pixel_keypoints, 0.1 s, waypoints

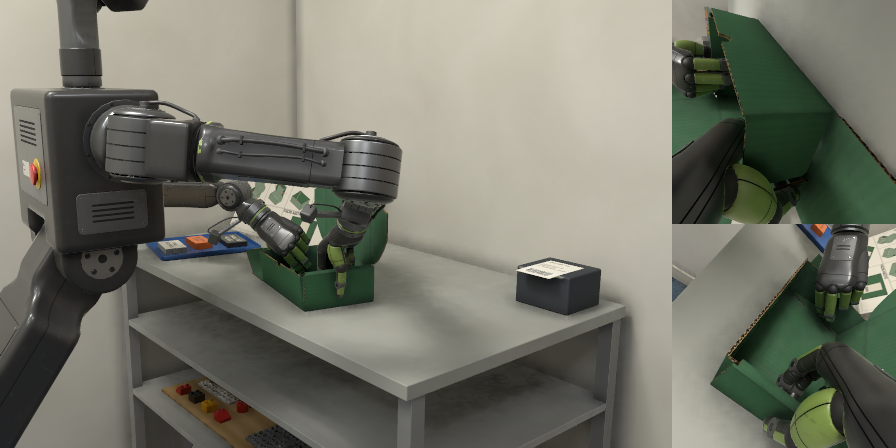R -1 127 1395, 8 98 16, -47 -11 88, 14, tips 17 29 125, 23 59 124, 6 57 122, -10 45 58, -22 42 51. L -75 96 1603, 57 63 52, -48 -26 84, 0, tips 16 -36 123, 24 -48 124, 6 -50 123, -10 -43 56, -22 -42 51. Base. Camera 442, 0 -98 -20

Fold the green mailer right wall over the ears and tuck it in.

R496508496502599504497595495t503534485i498489496m499489494r500498499l501499501 L433513501463561504468566500t507473487i496511494m499514492r501501500l501501501 B500500500
